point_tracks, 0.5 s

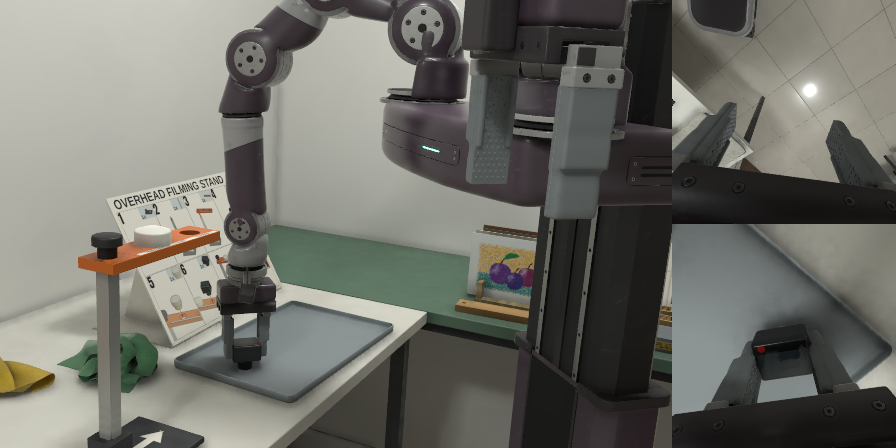R -159 218 1287, -5 97 23, -95 3 -31, 49. L 120 -28 467, -5 97 24, 26 24 -93, 94. Base. Camera 1333, 4 -97 -23
0: (245.4, 282.1, 1.259)
1: (263.6, 345.8, 1.298)
2: (224.5, 349.1, 1.276)
10: (546.6, -19.1, 0.438)
11: (575.7, 198.3, 0.413)
12: (483.8, 164.3, 0.520)
base: (0.000, 0.000, 0.000)

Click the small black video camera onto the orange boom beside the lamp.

0: (245.2, 271.2, 1.256)
1: (260.9, 335.7, 1.293)
2: (227.0, 338.4, 1.274)
